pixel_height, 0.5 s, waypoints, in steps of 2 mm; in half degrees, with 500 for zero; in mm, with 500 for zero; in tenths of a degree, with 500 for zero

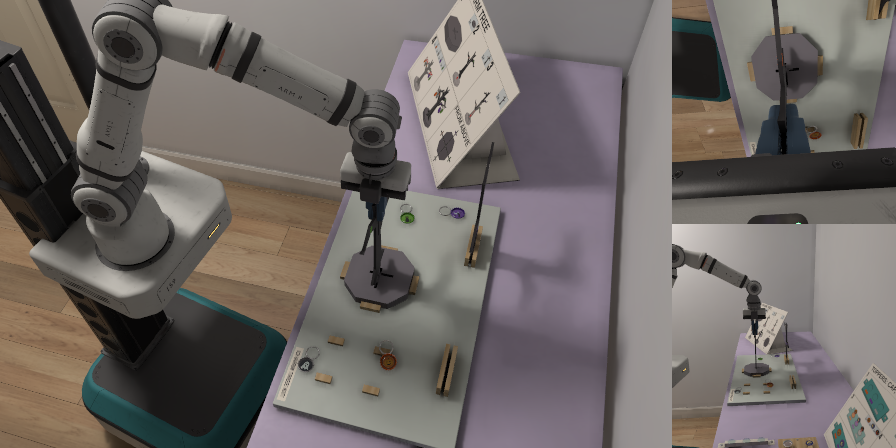R 18 905 753, 0 100 0, 96 0 -29, 5. Base. Camera 1915, -5 78 63, 100 6 0

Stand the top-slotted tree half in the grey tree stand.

R378215500500500500496 B500500500
